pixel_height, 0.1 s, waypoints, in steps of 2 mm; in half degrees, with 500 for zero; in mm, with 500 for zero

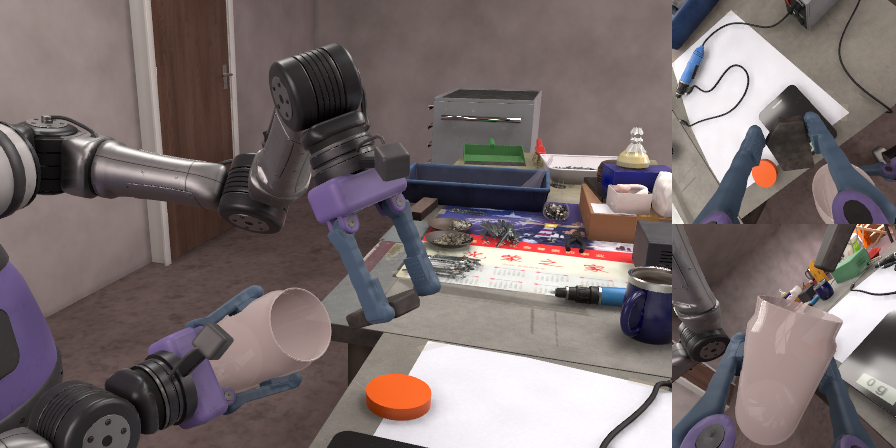R -74 311 612, 64 0 77, 42 84 -35, 85. L 61 230 549, 39 89 -25, -73 13 -67, 50. Camera 1240, 0 28 96, 100 0 0

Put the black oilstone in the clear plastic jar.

R267338465500500500491 L360296505492490500490
